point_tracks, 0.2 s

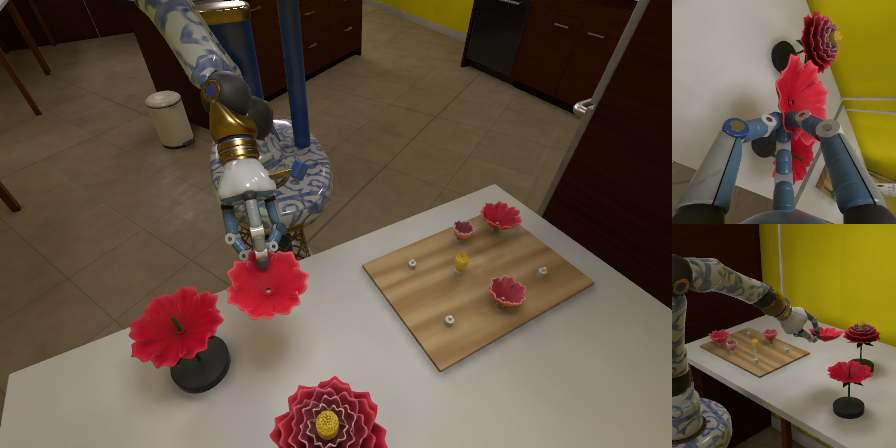R -113 52 540, 21 98 -2, -69 14 -71, 0, tips 0 -9 146, 8 4 147, -6 3 146. Base. Camera 619, -3 -73 -69
0: (243.8, 180.0, 0.542)
1: (265.9, 255.9, 0.547)
2: (254.8, 258.7, 0.533)
3: (0.000, -0.009, 0.146)
4: (0.008, 0.004, 0.147)
5: (-0.006, 0.003, 0.146)
base: (0.000, 0.000, 0.000)

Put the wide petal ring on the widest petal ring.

0: (211.4, 180.4, 0.544)
1: (229.3, 257.2, 0.537)
2: (216.6, 258.9, 0.524)
3: (0.001, 0.000, 0.141)
4: (-0.006, -0.007, 0.137)
5: (0.004, 0.002, 0.141)
